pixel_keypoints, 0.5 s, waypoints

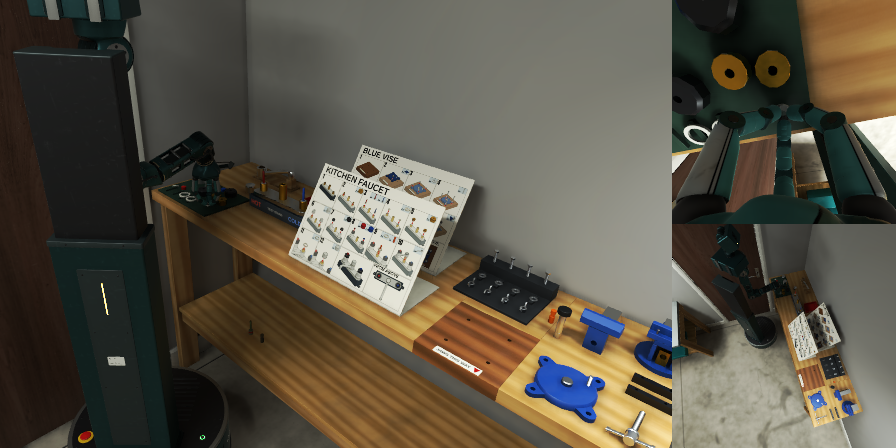R -451 -82 1775, -5 89 45, 7 45 -89, 9, tips 0 -13 152, 11 6 152, -11 6 152. Base. Camera 791, 5 -89 -45

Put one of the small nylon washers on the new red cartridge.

R410366493412414490411417496t500513493i483490489m518490489 B500500500
